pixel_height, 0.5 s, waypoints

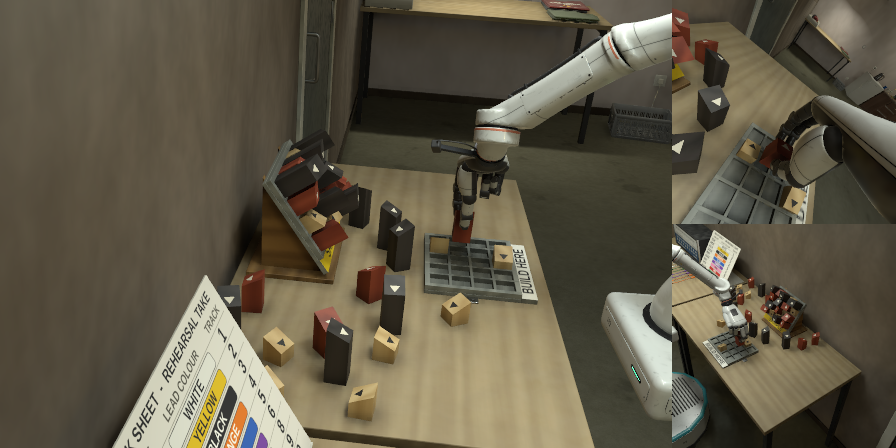R 330 703 1525, 0 100 1, 9 -1 100, 34, tips 21 39 176, 33 94 178, 9 94 177, -14 61 80, -31 59 72. Base. Camera 814, 3 44 90, 100 -6 0

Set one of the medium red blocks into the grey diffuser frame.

R462226082500500500485t504535488i498483495m499482493r500500500l501500500 B500500500
